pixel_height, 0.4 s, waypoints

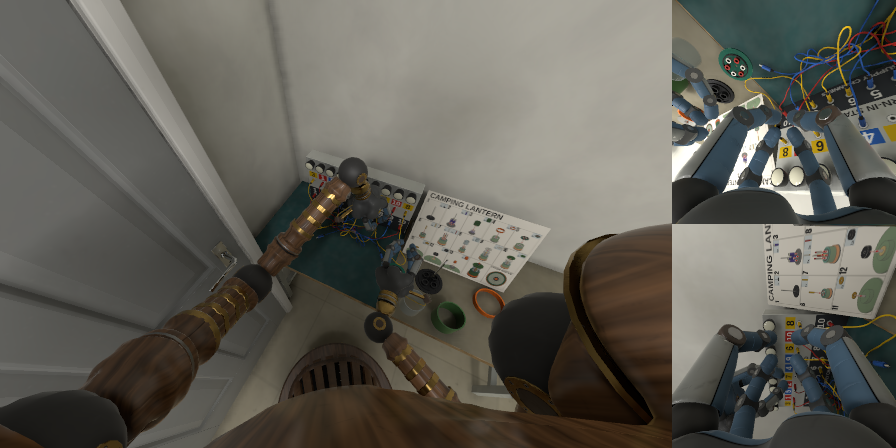R 241 694 387, 43 1 90, -64 71 30, 35, tips 0 -28 179, 28 0 179, 0 27 179, -28 0 179. L 146 682 509, 35 93 12, -91 31 27, 20, tips 0 20 179, 20 0 179, 0 -20 179, -20 0 179. Base. Head -10 54. Camera 905, 0 81 58, 100 0 0

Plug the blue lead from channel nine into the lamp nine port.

R417254215501501500499t500500500i500500500m500499500r501500500 L395228207502530508499t500501500i500500500m500500500r500500500 B500500500 E500500
